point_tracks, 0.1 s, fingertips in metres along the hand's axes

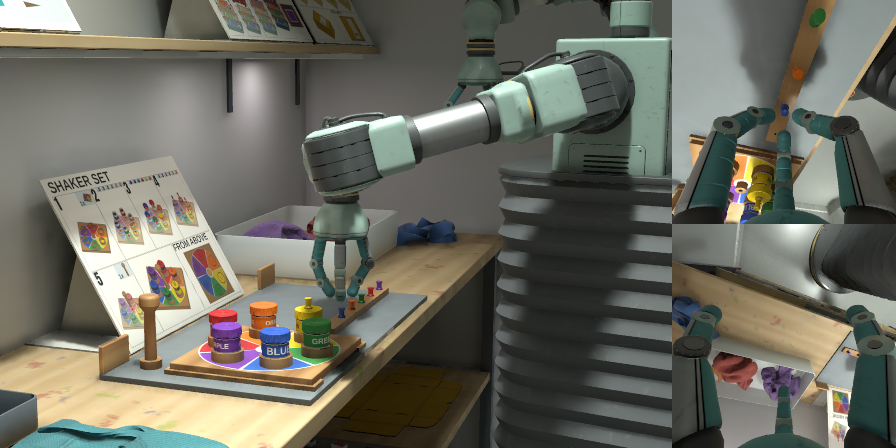R 302 -203 2088, 0 99 16, -50 14 -86, 142, tips 0 -82 147, 71 41 147, -71 41 147. L 9 110 1653, 0 99 16, 89 -7 46, 24, tips 0 20 146, 17 -10 147, -17 -10 146. Base. Camera 447, 0 -99 -16
0: (479.5, 69.4, 2.068)
1: (492.0, 124.8, 2.157)
2: (463.3, 129.2, 2.018)
3 thumb: (0.000, -0.082, 0.147)
4 index: (0.071, 0.041, 0.147)
5 middle: (-0.071, 0.041, 0.147)
10: (340.2, 218.1, 1.633)
11: (351.6, 287.6, 1.662)
12: (328.6, 290.3, 1.643)
13 thumb: (0.000, 0.020, 0.146)
14 index: (0.017, -0.010, 0.147)
15 middle: (-0.017, -0.010, 0.146)
base: (0.000, 0.000, 0.000)

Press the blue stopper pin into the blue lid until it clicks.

0: (479.5, 69.4, 2.068)
1: (492.1, 124.8, 2.157)
2: (463.3, 129.2, 2.018)
10: (340.3, 224.8, 1.635)
11: (351.6, 294.1, 1.664)
12: (328.7, 296.9, 1.644)
13 thumb: (0.000, 0.019, 0.146)
14 index: (0.017, -0.010, 0.146)
15 middle: (-0.018, -0.010, 0.147)
